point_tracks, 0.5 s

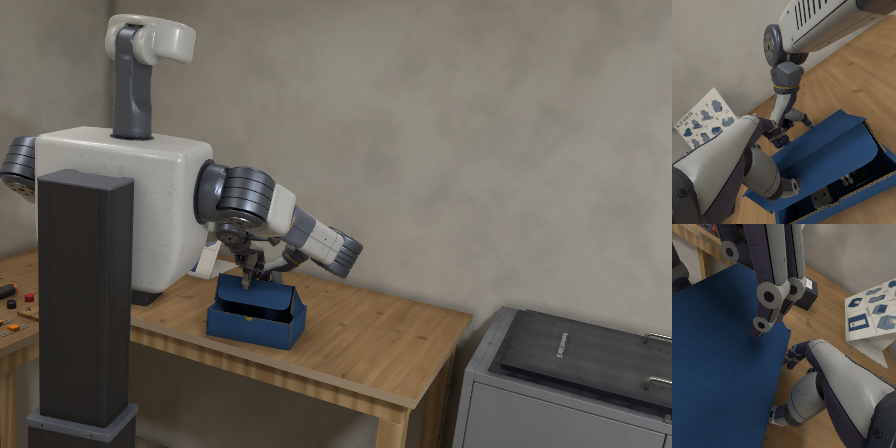R -201 216 1932, -15 99 6, -95 -16 28, 66, tips 15 6 124, 24 87 126, 6 87 125, -10 40 66, -21 39 59. L -220 145 1814, -7 92 40, -24 37 -90, 55, tips 15 -12 125, 24 -82 125, 6 -82 126, -10 -40 66, -21 -39 60. Base. Camera 1630, 10 -96 -26
0: (268.6, 258.2, 1.925)
1: (276.8, 303.7, 1.919)
2: (248.4, 297.9, 1.944)
3: (0.015, 0.006, 0.124)
4: (0.024, 0.087, 0.126)
5: (0.006, 0.087, 0.125)
6: (-0.010, 0.040, 0.066)
7: (-0.021, 0.039, 0.059)
10: (251.7, 236.9, 1.766)
11: (245.7, 285.2, 1.780)
12: (255.7, 272.4, 1.848)
13: (0.015, -0.012, 0.125)
14: (0.024, -0.082, 0.125)
15: (0.006, -0.082, 0.126)
16: (-0.010, -0.040, 0.066)
17: (-0.021, -0.039, 0.060)
base: (0.000, 0.000, 0.000)

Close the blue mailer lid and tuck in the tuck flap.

0: (268.4, 258.5, 1.925)
1: (276.7, 304.0, 1.919)
2: (248.2, 298.1, 1.943)
3: (0.017, 0.007, 0.124)
4: (0.025, 0.088, 0.126)
6: (-0.010, 0.041, 0.066)
10: (251.4, 237.9, 1.768)
11: (246.8, 284.6, 1.791)
12: (254.5, 274.4, 1.843)
13: (0.017, -0.023, 0.124)
